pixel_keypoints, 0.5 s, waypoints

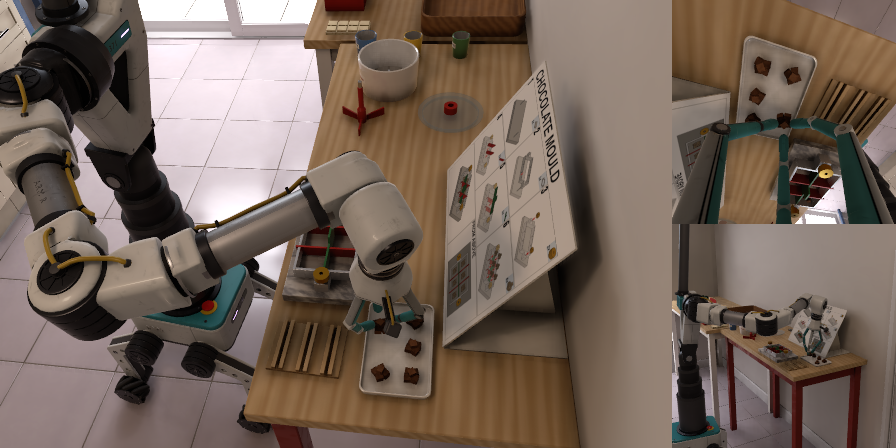R 69 148 934, 6 49 87, -93 -29 23, 20, tips 0 -17 199, 15 9 199, -13 7 198. Base. Camera 847, -8 -67 -74

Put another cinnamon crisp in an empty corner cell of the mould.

R519469585531529575514517576t500501499i499498499m501500500 B500500500
